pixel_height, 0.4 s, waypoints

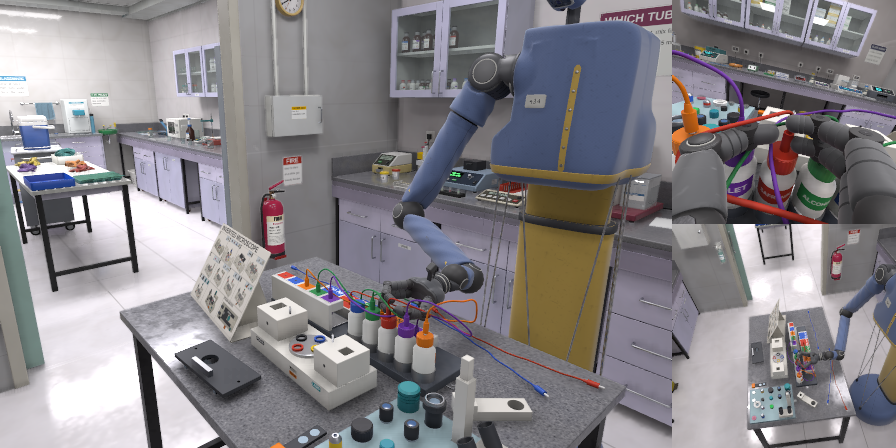R 135 524 1077, -77 6 -64, -64 -15 75, 10, tips 0 -17 158, 15 11 156, -15 19 161. Base. Camera 690, 0 27 96, 100 1 0

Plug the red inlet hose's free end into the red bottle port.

R393305170500502499513t500492501i500518507m500498497 B500500500
